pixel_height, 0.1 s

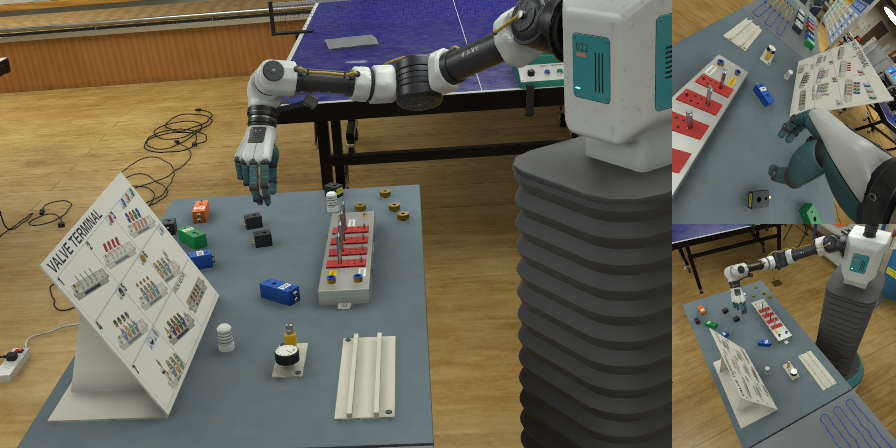R -197 655 1882, 0 100 0, -24 0 -97, 44, tips 16 17 124, 24 77 125, 6 76 125, -10 40 66, -21 39 59. Base. Camera 795, -3 36 93, 100 9 0

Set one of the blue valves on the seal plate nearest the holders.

R267193140500500500499t500499500i500500500m500500500r500500500l500501499 B486464534
